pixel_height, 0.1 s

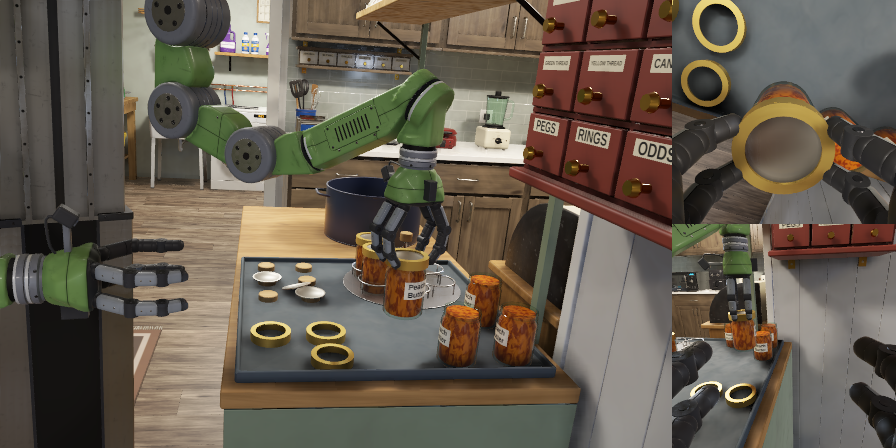R -188 266 677, 96 0 28, 28 0 -96, 98, tips 18 -58 147, 18 57 147, -18 57 147, -18 -58 147. L 140 292 892, 1 100 1, 89 -1 46, 55, tips 19 35 146, 18 -36 146, -18 -35 146, -18 35 146. Base. Camera 485, 2 27 96, 100 -7 0

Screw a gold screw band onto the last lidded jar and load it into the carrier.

R213279204500500500501t500500500i500500500m500501500r500500500 L400249210499448501485t500473492i503538487m503538487r503463487 B500500500
